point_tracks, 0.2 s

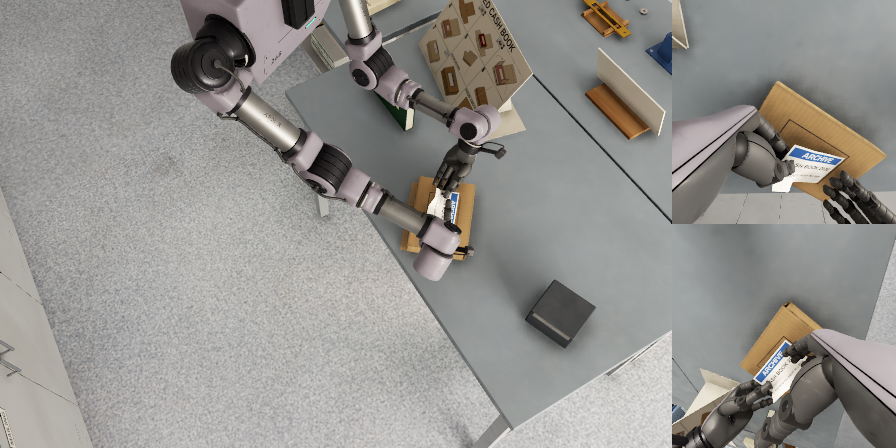R 284 -19 1644, 22 -83 51, 7 54 84, 96, tips 15 -12 123, 26 105 124, 5 106 125, -16 106 121, -40 102 103. L 301 -81 1730, -51 86 3, -13 -5 -99, 0, tips 15 -39 124, 21 -50 125, 5 -51 125, -11 -48 122, -28 -49 110. Base. Camera 1581, -5 -47 -88
0: (439.1, 255.6, 1.583)
1: (447.2, 203.0, 1.595)
2: (443.7, 227.6, 1.693)
3: (0.015, -0.012, 0.123)
4: (0.026, 0.105, 0.124)
5: (0.005, 0.106, 0.125)
6: (-0.016, 0.106, 0.121)
7: (-0.040, 0.102, 0.103)
10: (468.9, 154.7, 1.726)
11: (446.2, 192.6, 1.720)
12: (445.9, 193.3, 1.739)
13: (0.015, -0.039, 0.124)
14: (0.021, -0.050, 0.125)
15: (0.005, -0.051, 0.125)
16: (-0.011, -0.048, 0.122)
17: (-0.028, -0.049, 0.110)
base: (0.000, 0.000, 0.000)

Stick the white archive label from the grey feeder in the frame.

0: (439.5, 252.1, 1.592)
1: (447.6, 199.9, 1.605)
2: (444.1, 224.6, 1.702)
3: (0.015, -0.013, 0.123)
4: (0.026, 0.106, 0.124)
5: (0.005, 0.107, 0.125)
6: (-0.016, 0.107, 0.122)
10: (468.7, 155.7, 1.735)
11: (446.0, 193.4, 1.729)
12: (445.7, 194.0, 1.749)
13: (0.016, -0.048, 0.121)
14: (0.020, -0.044, 0.123)
15: (0.005, -0.048, 0.124)
